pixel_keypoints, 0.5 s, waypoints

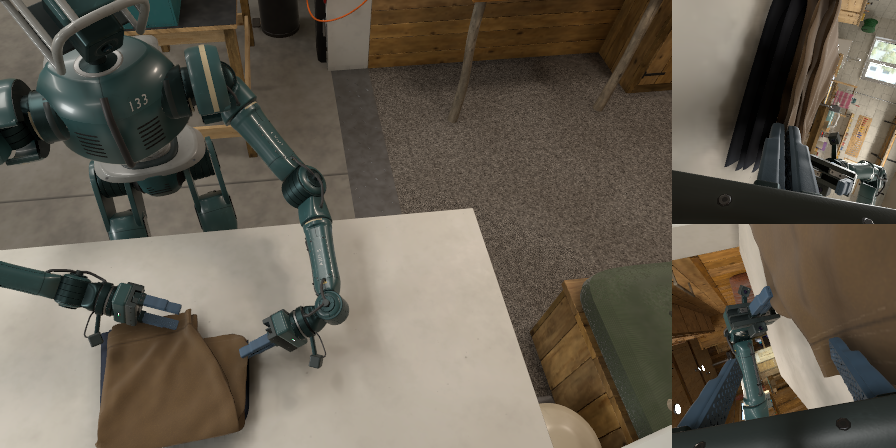R -350 199 1078, 94 29 19, -32 51 80, 83. L -191 275 1073, -88 47 9, -32 -44 -84, 2. Base. Camera 1086, 0 -58 -82

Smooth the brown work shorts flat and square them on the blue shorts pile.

R282616502340623500337650505 L460652503410688505413691500 B500500500
